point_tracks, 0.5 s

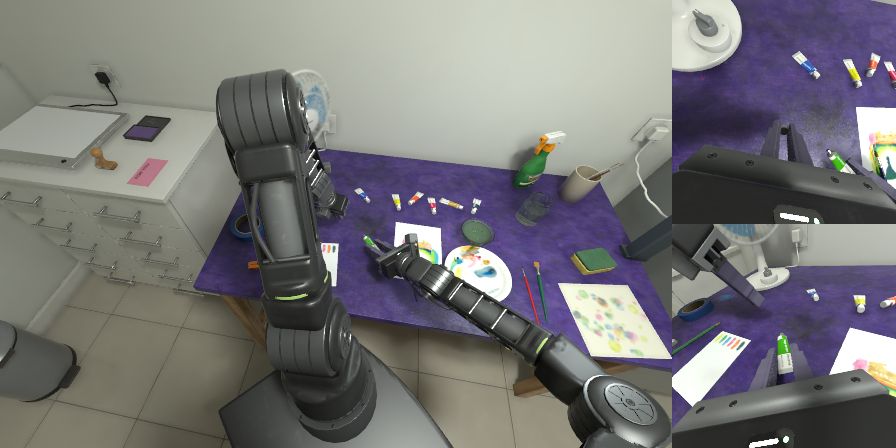R 115 67 899, -45 -25 86, 85 -42 32, 23. L 4 -31 933, 23 26 94, 92 27 -30, 13. Camera 791, 0 -60 -80
0: (397.5, 259.1, 0.796)
1: (367.1, 248.2, 0.892)
2: (378.4, 242.0, 0.906)
10: (326.6, 200.6, 0.821)
11: (341.0, 214.6, 0.928)
12: (331.4, 211.9, 0.938)

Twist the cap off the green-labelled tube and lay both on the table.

0: (395.1, 261.6, 0.810)
1: (365.7, 250.4, 0.906)
2: (376.5, 244.4, 0.919)
10: (322.3, 205.5, 0.869)
11: (335.5, 221.0, 0.974)
12: (327.7, 216.7, 0.985)
